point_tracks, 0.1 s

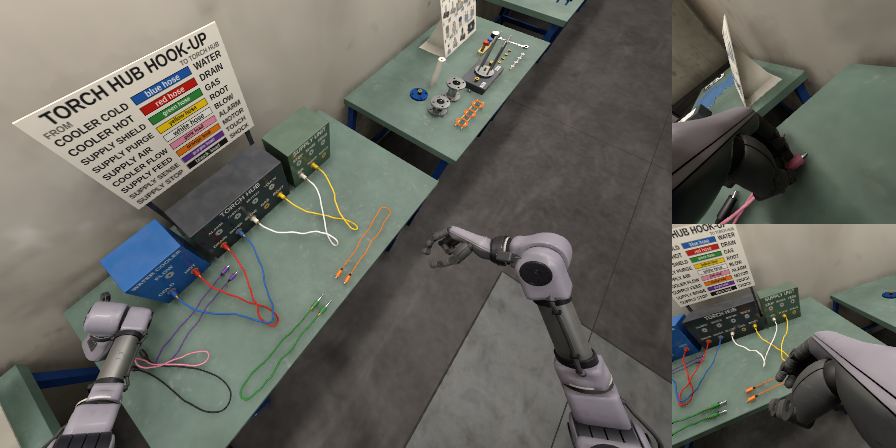R 242 84 622, -63 57 52, -27 -79 55, 23, tips 15 28 124, 22 66 125, 5 66 125, -11 40 66, -27 38 59. L -691 364 777, -6 40 91, 78 -55 29, 5, tips 15 -36 123, 21 -59 125, 5 -54 125, -11 -40 61, -27 -38 56. Base. Head 0 64. Camera 873, 0 -44 -90
0: (474.3, 229.7, 0.559)
1: (434.4, 263.4, 0.610)
2: (426.4, 248.8, 0.633)
3: (0.015, 0.028, 0.124)
4: (0.022, 0.066, 0.125)
5: (0.005, 0.066, 0.125)
6: (-0.011, 0.040, 0.066)
7: (-0.027, 0.038, 0.059)
10: (84.7, 338.7, 0.668)
11: (121.8, 334.9, 0.781)
12: (113.5, 340.4, 0.774)
13: (0.015, -0.036, 0.123)
14: (0.021, -0.059, 0.125)
15: (0.005, -0.054, 0.125)
16: (-0.011, -0.040, 0.061)
17: (-0.027, -0.038, 0.056)
base: (0.000, 0.000, 0.000)
head: (0.000, 1.116)

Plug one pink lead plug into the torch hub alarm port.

0: (474.3, 229.7, 0.559)
1: (434.5, 263.5, 0.610)
2: (426.4, 248.8, 0.634)
4: (0.023, 0.066, 0.125)
5: (0.005, 0.066, 0.126)
6: (-0.012, 0.040, 0.066)
10: (79.4, 339.2, 0.651)
11: (117.4, 335.2, 0.764)
12: (110.8, 339.7, 0.759)
13: (0.018, -0.059, 0.114)
14: (0.020, -0.045, 0.120)
15: (0.005, -0.041, 0.119)
16: (-0.011, -0.040, 0.059)
17: (-0.027, -0.038, 0.054)
head: (0.001, 1.116)
